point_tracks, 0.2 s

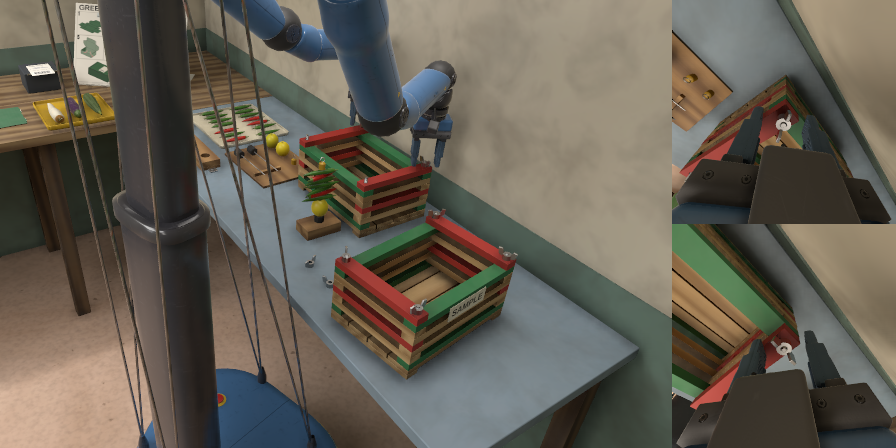R 231 -164 1512, -7 83 55, 100 3 7, 50. L 79 -295 1692, -7 83 55, 98 17 -14, 50. Base. Camera 843, 7 -83 -55
0: (431.7, 116.2, 1.446)
1: (411.1, 159.1, 1.510)
2: (437.7, 160.1, 1.515)
10: (366.4, 80.5, 1.626)
11: (374.3, 122.5, 1.688)
12: (350.4, 118.9, 1.697)
base: (0.000, 0.000, 0.000)

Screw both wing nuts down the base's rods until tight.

0: (431.8, 116.1, 1.446)
1: (418.8, 159.4, 1.511)
2: (430.1, 159.7, 1.514)
10: (366.2, 80.7, 1.627)
11: (373.7, 120.2, 1.702)
12: (350.7, 121.5, 1.683)
